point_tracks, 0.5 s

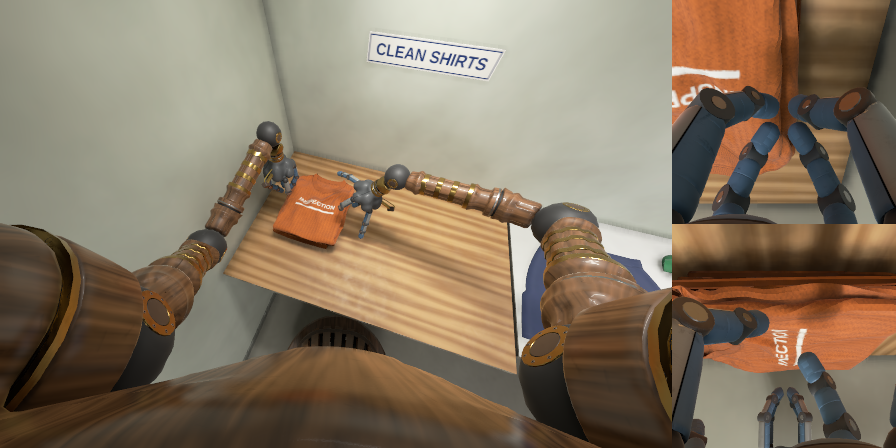R 56 -76 955, -50 27 82, -80 22 -56, 46, tips 0 -32 177, 136 0 166, 0 34 183, -144 0 158. L -225 -161 1000, 0 50 87, -89 39 -23, 19, tips 0 19 179, 20 0 178, 0 -19 178, -19 0 179. Base. Head 5 60. Camera 1734, 0 -50 -87
0: (365.4, 194.8, 0.856)
1: (354.0, 203.9, 0.973)
2: (342.1, 206.6, 0.936)
3: (0.000, -0.032, 0.177)
4: (0.136, 0.000, 0.166)
5: (0.000, 0.034, 0.183)
6: (-0.144, 0.000, 0.158)
10: (278.7, 167.7, 0.896)
11: (280.4, 188.4, 0.995)
12: (288.6, 185.3, 1.004)
13: (0.000, 0.019, 0.179)
14: (0.020, 0.000, 0.178)
15: (0.000, -0.019, 0.178)
16: (-0.019, 0.000, 0.179)
base: (0.000, 0.000, 0.000)
head: (0.086, 1.047)

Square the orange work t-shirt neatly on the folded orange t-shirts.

0: (365.4, 194.9, 0.856)
1: (358.6, 202.9, 0.988)
2: (337.0, 207.8, 0.922)
3: (0.000, -0.060, 0.179)
4: (0.111, 0.000, 0.181)
5: (0.000, 0.062, 0.188)
6: (-0.140, 0.000, 0.161)
10: (278.7, 167.7, 0.895)
11: (280.3, 188.5, 0.995)
12: (288.7, 185.3, 1.004)
13: (0.000, 0.020, 0.179)
15: (0.000, -0.020, 0.178)
16: (-0.020, 0.000, 0.179)
